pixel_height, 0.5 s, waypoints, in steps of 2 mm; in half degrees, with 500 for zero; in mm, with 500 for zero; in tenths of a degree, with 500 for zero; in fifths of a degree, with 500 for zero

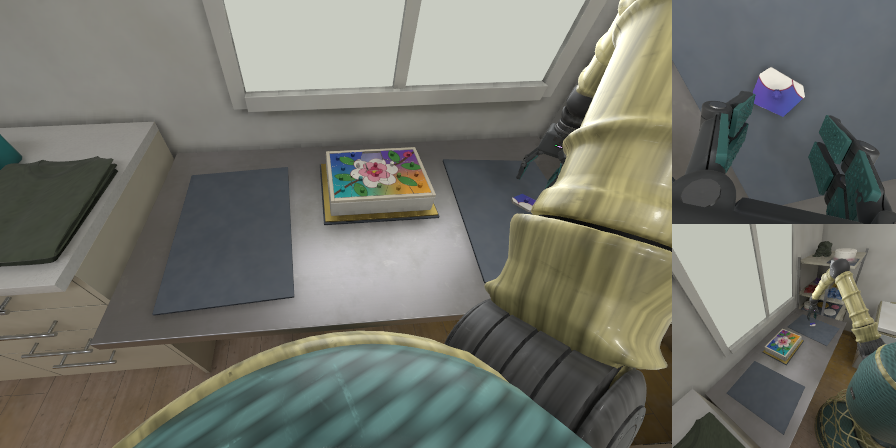R 588 547 643, 0 100 0, -80 0 60, 67. Base. Head -32 50. Camera 1430, 0 77 64, 100 0 0

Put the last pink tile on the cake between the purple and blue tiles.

R540180432500504500500 B500500500
